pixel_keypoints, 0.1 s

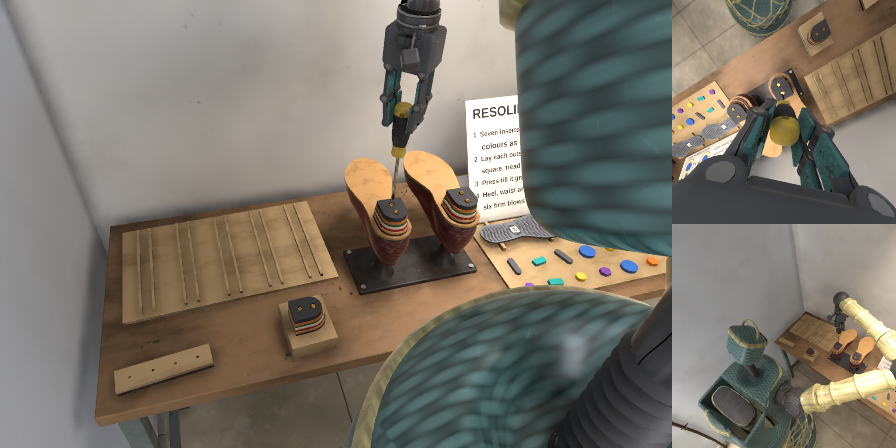R 114 -184 824, -4 74 68, -87 -35 33, 30. Base. Camera 822, 3 -74 -67

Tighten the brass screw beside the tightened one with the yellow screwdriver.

R577228496572334507561333487
